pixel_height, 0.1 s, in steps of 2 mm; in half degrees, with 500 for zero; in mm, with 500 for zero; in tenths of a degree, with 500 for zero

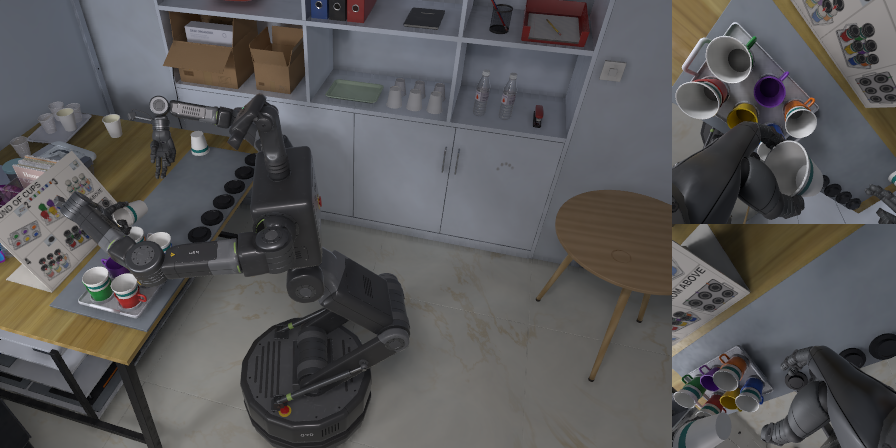R -655 1115 1572, 4 32 -95, -3 95 32, 78, tips 15 0 125, 24 93 126, 6 93 126, -10 41 66, -22 39 60. L -691 1117 1310, 38 31 87, 14 -95 28, 67, tips 14 -6 124, 24 -88 126, 6 -88 125, -10 -40 66, -22 -39 60. Base. Camera 2094, -1 66 75, 100 1 0

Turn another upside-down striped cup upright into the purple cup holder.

R161160485520488502501t500500500i500500500m500500500r500500500l500500499 L122217488480516510499t500499500i500500500m500501500r500500501l500500500
